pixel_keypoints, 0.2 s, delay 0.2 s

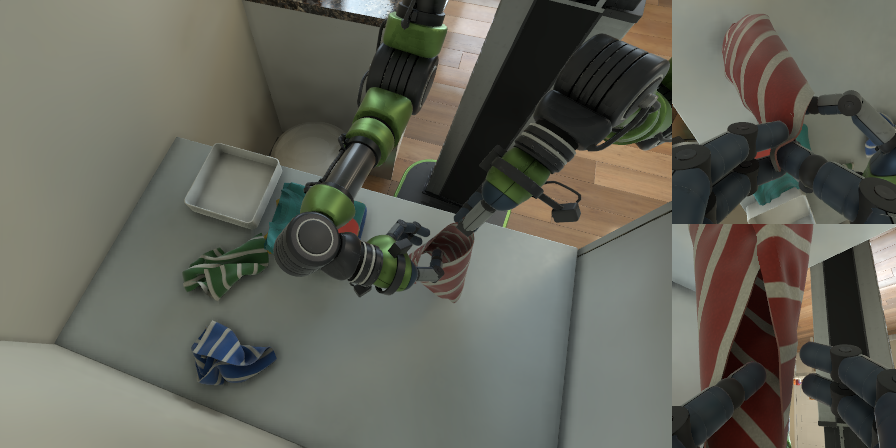R 154 37 601, 68 -18 71, -59 -70 39, 22, tips 0 -20 146, 12 19 147, -12 19 147. L 194 -1 530, -21 49 85, -64 58 -50, 0, tips 0 2 140, 12 -6 144, -12 -4 144. Base. Camera 831, -5 -37 -93

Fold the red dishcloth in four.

R560550540607540533589511536t500500499i500500500m500500500 L679425500t500482489i500516491m500516492 B500500500
